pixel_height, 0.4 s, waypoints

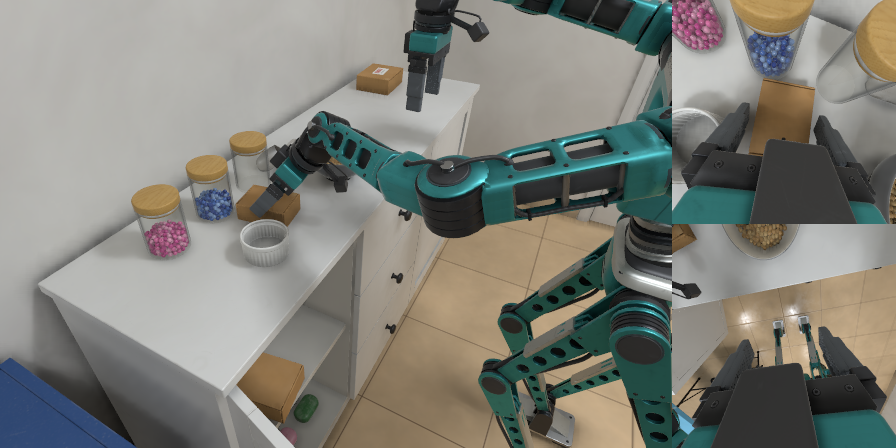R 174 313 831, 0 100 0, 49 0 87, 94. L -133 494 746, -59 78 20, 32 0 95, 94. Camera 909, 0 60 80, 100 -1 0

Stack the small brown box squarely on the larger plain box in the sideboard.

R423095596 L267198405500500500500
